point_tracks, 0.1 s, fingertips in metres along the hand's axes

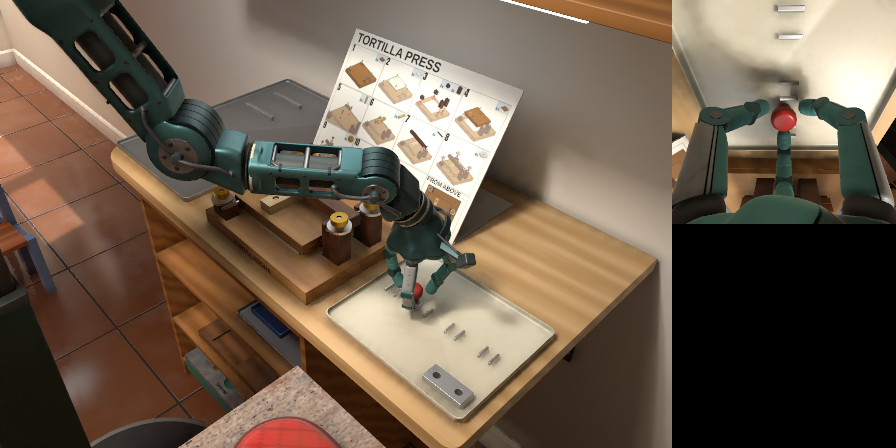R 128 107 994, 1 79 61, -98 13 -15, 41, tips 0 -29 152, 25 14 152, -25 14 152. Base. Camera 723, -1 -79 -61
0: (418.2, 230.9, 0.920)
1: (430.5, 285.4, 0.998)
2: (395.0, 290.9, 0.989)
3 thumb: (0.000, -0.029, 0.152)
4 index: (0.025, 0.014, 0.152)
5 middle: (-0.025, 0.014, 0.152)
base: (0.000, 0.000, 0.000)

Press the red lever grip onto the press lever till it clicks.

0: (417.8, 230.8, 0.920)
1: (430.1, 285.3, 0.998)
2: (395.0, 290.8, 0.989)
3 thumb: (0.000, -0.027, 0.152)
4 index: (0.024, 0.014, 0.152)
5 middle: (-0.024, 0.014, 0.152)
